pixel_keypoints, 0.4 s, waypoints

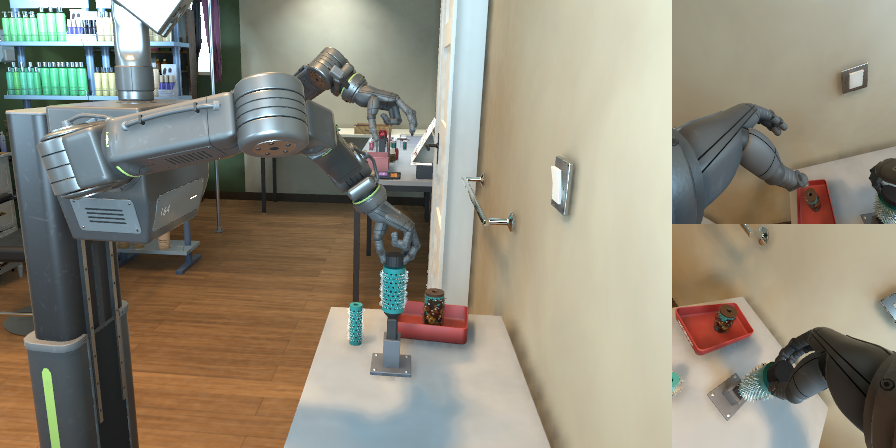R 110 64 1114, -2 97 26, 99 -2 15, 24, tips 12 21 104, 20 56 105, 6 59 105, -8 34 51, -17 33 45. L 121 -191 1213, 26 95 -15, -96 26 -5, 64, tips 13 -1 104, 19 -78 105, 6 -78 105, -8 -34 55, -18 -33 50. Base. Camera 573, 1 -97 -25

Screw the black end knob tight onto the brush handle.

R559456501544547506570548496t500498500i500502500m500502500r500500501l500500501 L541283501538368501574355501t500500500i500499500m500500500r500500500l500500500
